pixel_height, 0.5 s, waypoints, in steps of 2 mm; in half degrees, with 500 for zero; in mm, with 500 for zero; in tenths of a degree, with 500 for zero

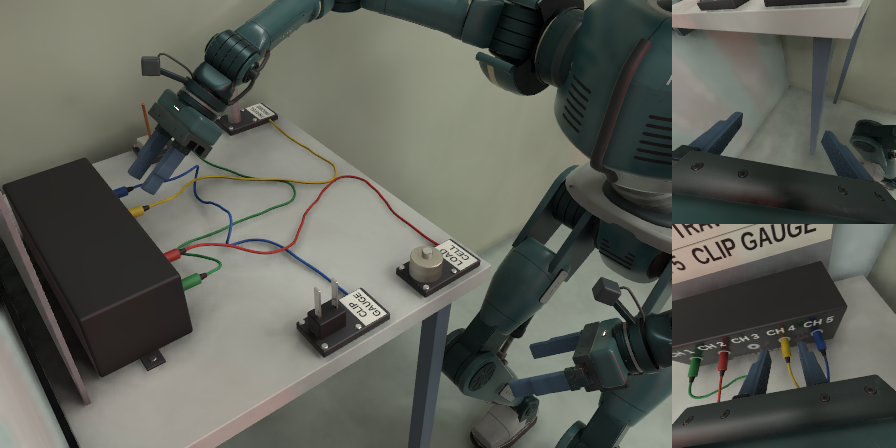R -276 497 728, -61 65 -46, -60 1 80, 38. L 256 677 529, -79 57 21, 48 36 80, 110. Base. Camera 1452, -1 63 78, 100 1 0

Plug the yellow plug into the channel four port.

R194133497501501499500 L530367388 B500500500
